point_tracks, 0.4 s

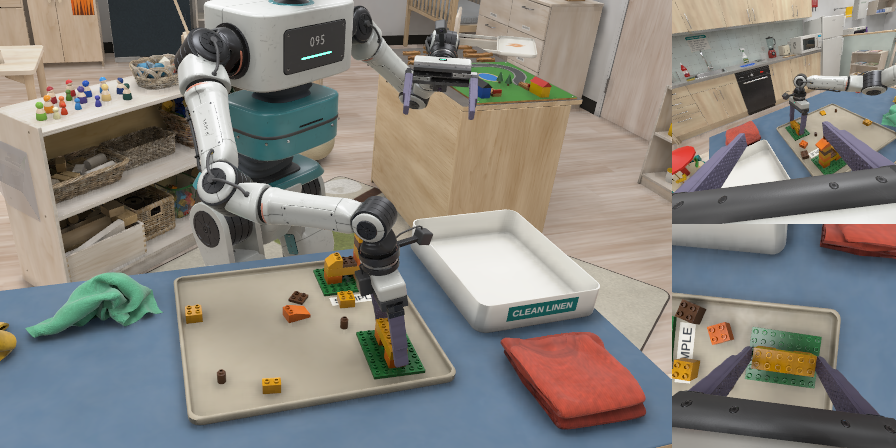R 101 210 1172, 15 84 52, 23 48 -85, 106. L 222 -246 1373, -15 74 -65, -99 -10 12, 128. Base. Camera 783, 4 -88 -48
0: (382.9, 285.6, 1.110)
1: (380.3, 316.4, 1.225)
2: (400.8, 360.0, 1.119)
10: (440.3, 75.7, 1.452)
11: (403.5, 105.8, 1.382)
12: (472.7, 111.3, 1.365)
base: (0.000, 0.000, 0.000)

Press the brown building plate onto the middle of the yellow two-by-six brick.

0: (377.4, 257.9, 1.095)
1: (376.6, 297.7, 1.194)
2: (393.4, 325.7, 1.122)
10: (440.3, 75.8, 1.452)
11: (403.5, 105.9, 1.382)
12: (472.7, 111.5, 1.365)
